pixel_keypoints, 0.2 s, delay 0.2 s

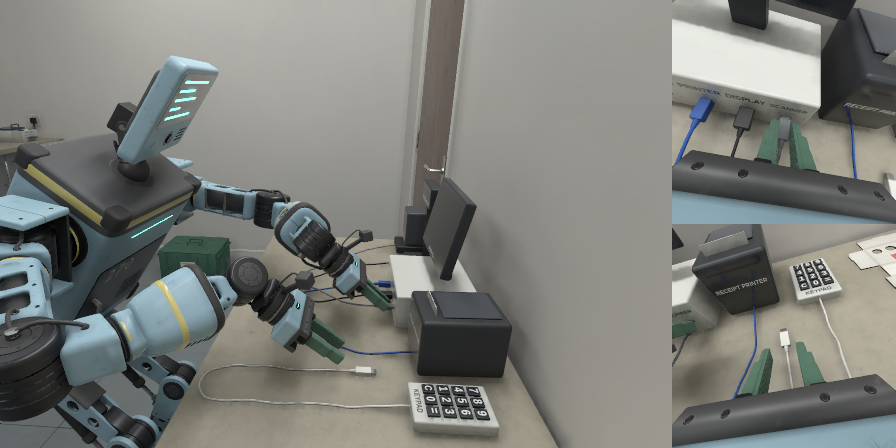R 1 225 740, 77 61 18, -4 33 -94, 34. L 104 174 914, 73 66 19, -5 32 -94, 16. Base. Camera 506, 3 -95 -33

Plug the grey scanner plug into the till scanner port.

R448629500501672500500699500 L514567504553621511552615495
